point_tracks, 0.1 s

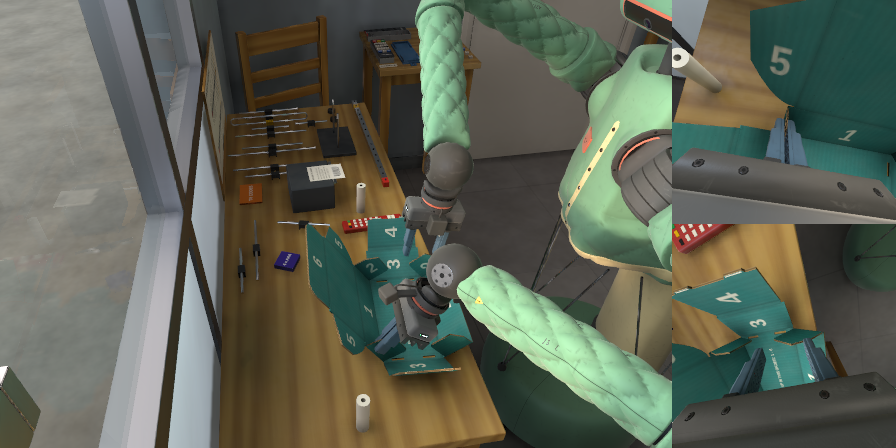R 179 54 1082, -13 77 62, 99 6 15, 54. L 84 219 937, -51 69 52, -8 -63 77, 2. Camera 1601, -2 -77 -64
0: (435.3, 203.3, 1.008)
1: (403.6, 248.0, 1.077)
2: (437.5, 249.7, 1.088)
10: (420.7, 303.5, 0.875)
11: (380.4, 338.8, 0.946)
12: (382.1, 348.8, 0.929)

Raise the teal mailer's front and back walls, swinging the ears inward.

0: (437.6, 206.9, 1.015)
1: (406.1, 251.1, 1.085)
2: (439.7, 252.7, 1.095)
10: (423.5, 302.7, 0.877)
11: (382.9, 338.4, 0.946)
12: (384.5, 347.4, 0.931)
